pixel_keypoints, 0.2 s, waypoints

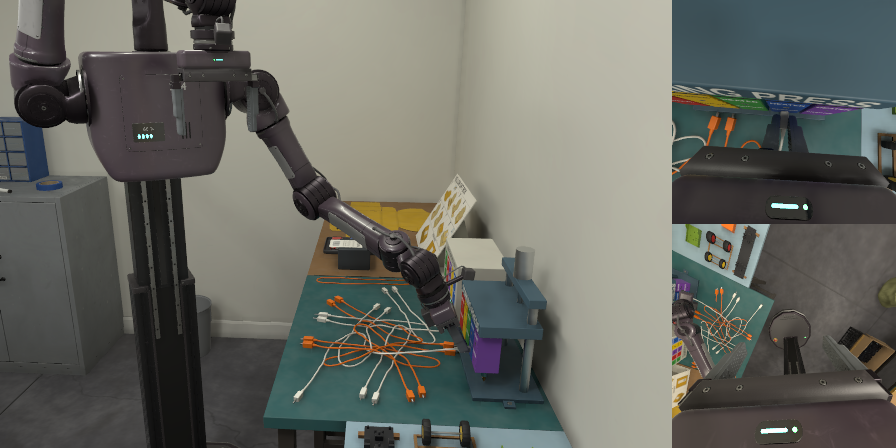R -199 -165 927, -1 96 29, -89 13 -44, 110. L 282 270 1238, 49 84 22, -7 29 -96, 11. Base. Camera 706, 0 -96 -29

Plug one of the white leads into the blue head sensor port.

R378241500418350500343355500 L600613500625686495622671505 B500500500
